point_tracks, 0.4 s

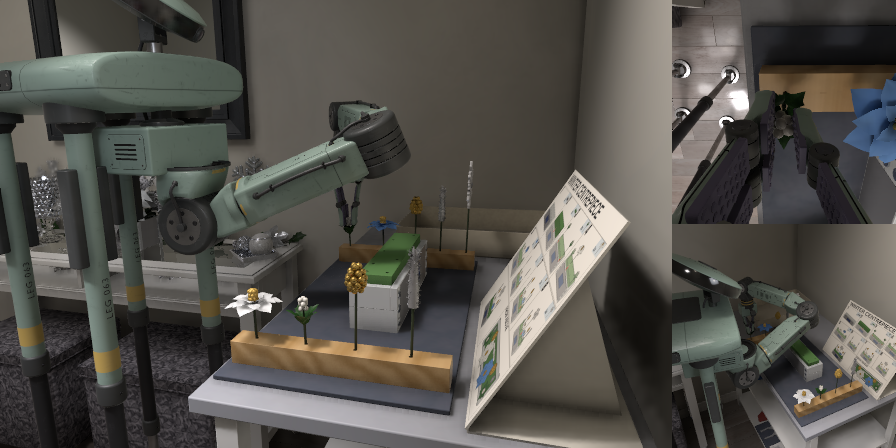R 33 -16 1271, 4 98 22, 95 3 -31, 12. Base. Camera 383, -3 -97 -22
0: (346.3, 167.9, 1.245)
1: (342.0, 216.2, 1.276)
2: (354.4, 216.5, 1.266)
base: (0.000, 0.000, 0.000)

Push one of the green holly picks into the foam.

0: (346.0, 156.9, 1.239)
1: (342.9, 205.7, 1.269)
2: (353.0, 205.8, 1.261)
